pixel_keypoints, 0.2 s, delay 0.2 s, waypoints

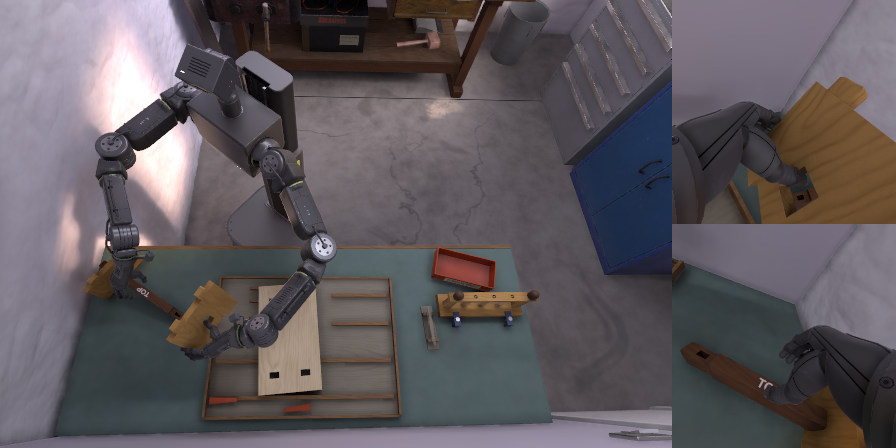R -628 203 1151, 9 49 87, -50 77 -39, 44, tips 13 11 105, 17 67 106, 4 68 106, -11 68 102, -23 70 92. L -394 310 1019, -84 -28 46, 47 -81 35, 72, tips 11 0 105, 18 -86 105, 3 -84 105, -11 -84 102, -23 -81 89. Base. Camera 1306, 5 -43 -90

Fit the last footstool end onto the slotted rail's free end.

R292587528317589529304616530t500500500i500500500m500499500r500499500l500500500 L368694617348648596331681601t506464496i499518503m500512500r500507501l500500500
